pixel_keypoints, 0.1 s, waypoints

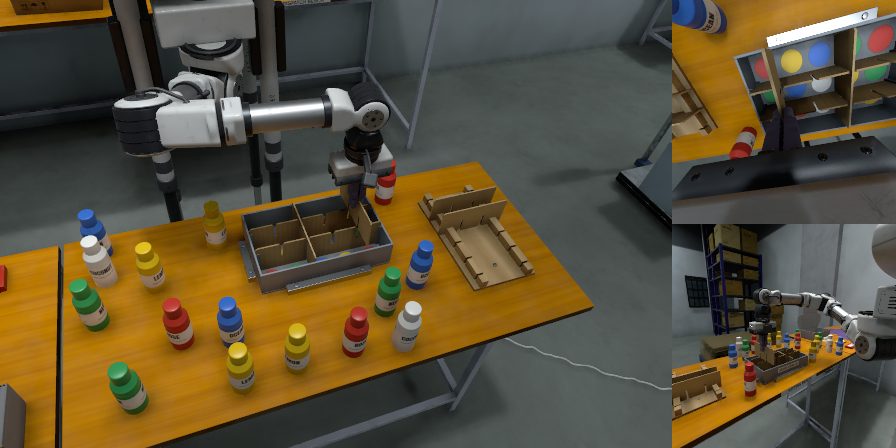R 40 -47 1001, -6 67 74, -94 21 -27, 2. Base. Camera 824, 6 -68 -73

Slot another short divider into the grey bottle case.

R523401508522468507515470508 B499500500
